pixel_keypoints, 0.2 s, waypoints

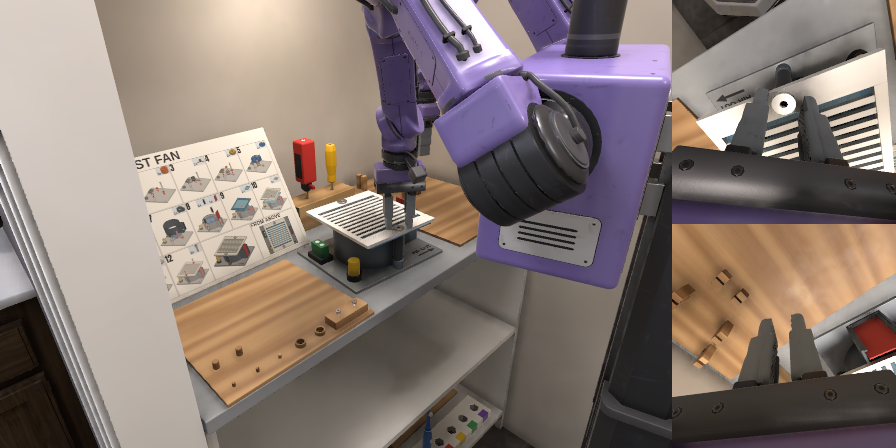R 223 -194 1169, 5 90 44, 23 42 -88, 16. L 129 -6 923, 5 90 44, -100 7 -3, 31. Base. Camera 522, -5 -90 -44

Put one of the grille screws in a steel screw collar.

R586318500582385500587390500 L553402469540490471565487471 B500500501
